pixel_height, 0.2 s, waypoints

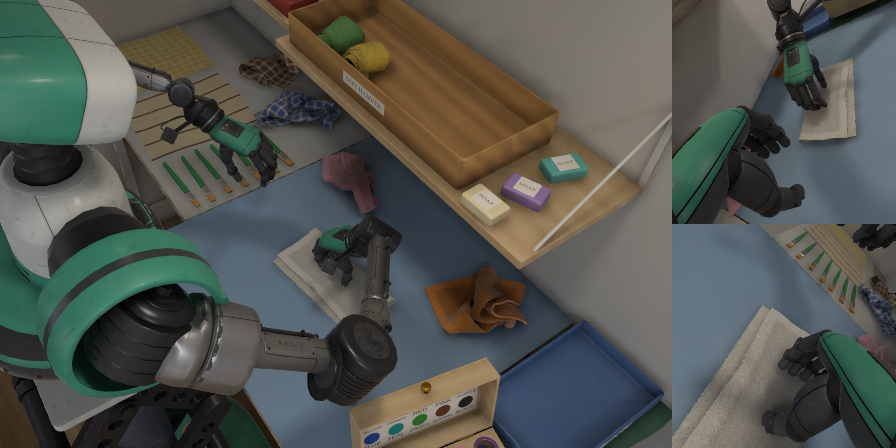R 6 1063 817, 0 100 0, -66 0 76, 51, tips 15 14 124, 21 80 125, 4 80 125, -13 80 121, -27 83 109. L -168 941 964, 16 99 -6, -93 17 32, 46, tips 15 -16 124, 21 -77 125, 3 -78 125, -12 -78 122, -28 -80 110. Base. Camera 1092, 1 75 67, 100 -1 0

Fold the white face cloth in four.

R333271026500500500501t500500500i500500500m500499500r500500500l500499500 L250177151500500500499t500500500i500500500m500500500r500500500l500500500
